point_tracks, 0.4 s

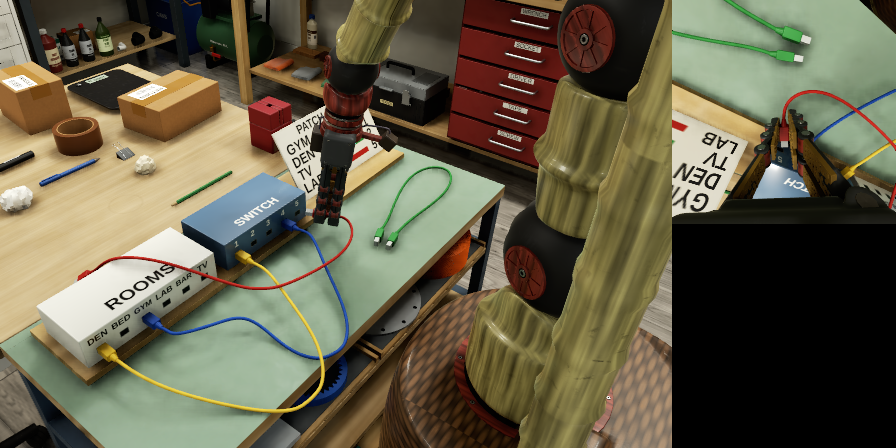R -15 -23 1061, -14 78 61, -10 60 -79, 13. Base. Camera 670, 0 -80 -60
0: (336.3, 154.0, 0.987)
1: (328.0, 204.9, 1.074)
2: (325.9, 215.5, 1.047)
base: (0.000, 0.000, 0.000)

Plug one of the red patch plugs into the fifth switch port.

0: (336.7, 154.2, 0.988)
1: (327.9, 207.3, 1.069)
2: (326.7, 213.7, 1.053)
